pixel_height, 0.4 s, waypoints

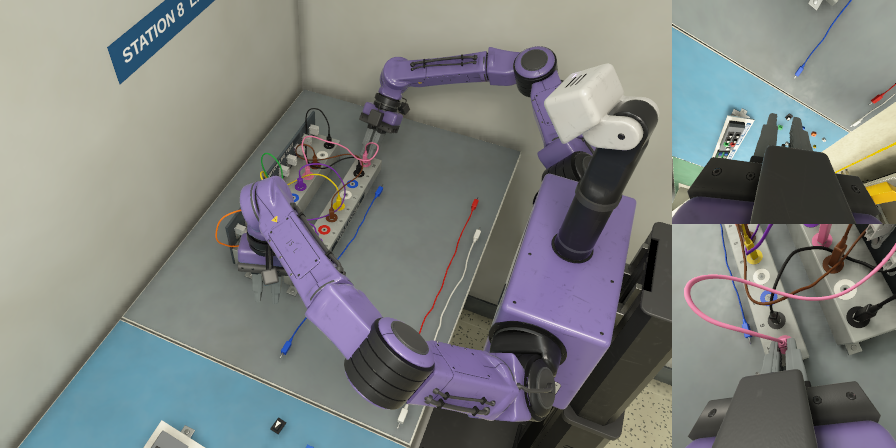R 83 1084 1162, -33 82 -47, -82 0 57, 11. L -126 916 611, -8 98 -16, 100 7 -7, 21. Base. Camera 1149, 0 76 65, 100 0 0

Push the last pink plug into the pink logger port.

R367157046500500499489 L266292232500500500500 B500500500
